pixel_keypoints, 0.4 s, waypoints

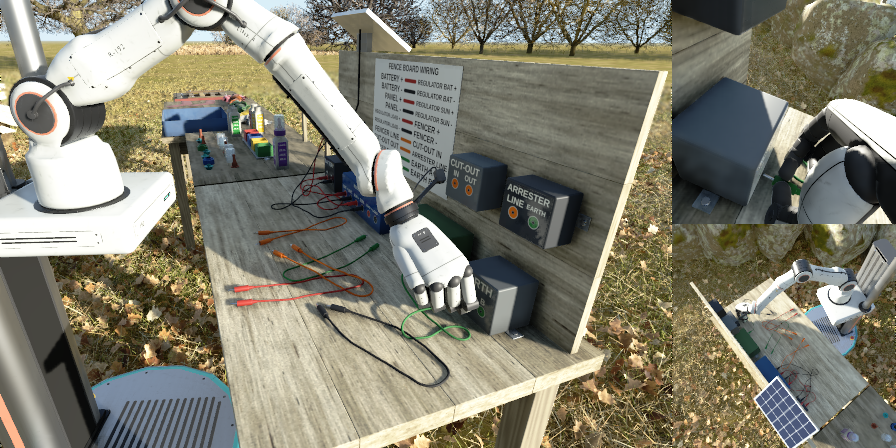R 225 157 781, 29 80 53, 36 42 -83, 0, tips 26 53 155, 26 78 157, 9 64 89, -14 62 79, -31 60 72. Base. Camera 495, 0 -91 -42

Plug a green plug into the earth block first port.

R610550501t502512494i502489494m500500500r500500499l501500500 B500500500
